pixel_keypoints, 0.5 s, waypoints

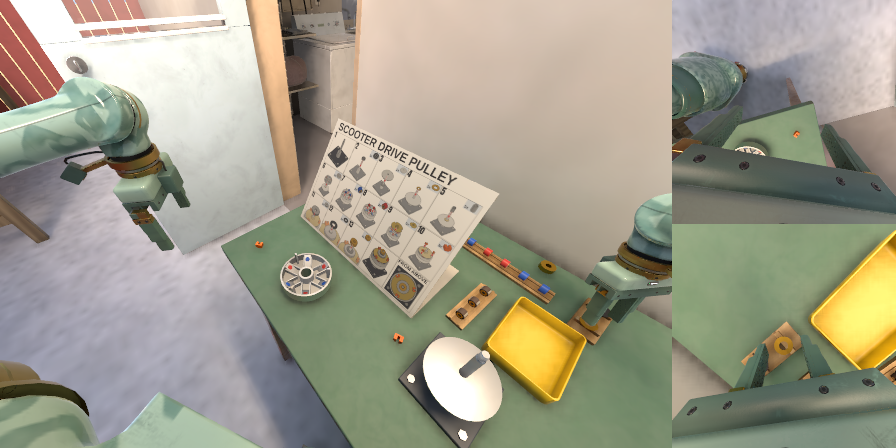R 517 178 480, 2 87 50, -100 7 -7, 46. L -318 -5 492, 0 71 70, -16 -70 70, 110. Base. Camera 522, 0 -72 -70

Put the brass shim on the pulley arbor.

R789577550 L306416500 B500500500
